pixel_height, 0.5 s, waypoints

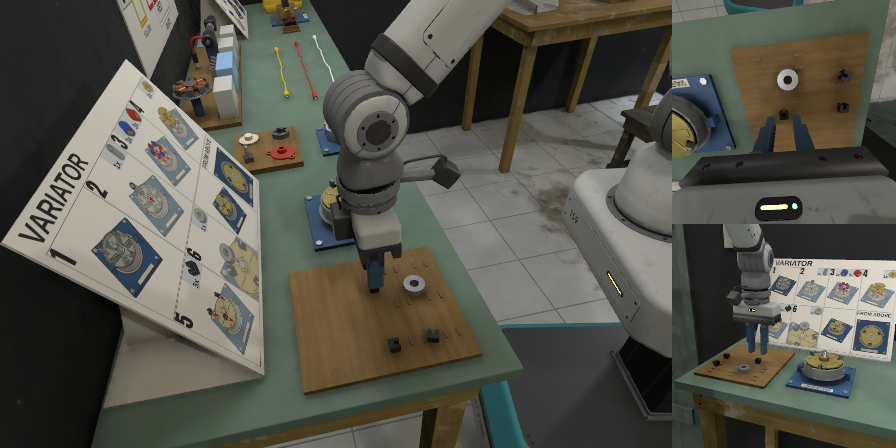R 13 408 370, 0 100 0, 16 0 -99, 24. Camera 451, -6 66 75, 100 9 0

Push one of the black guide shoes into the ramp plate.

R372279022500499500500
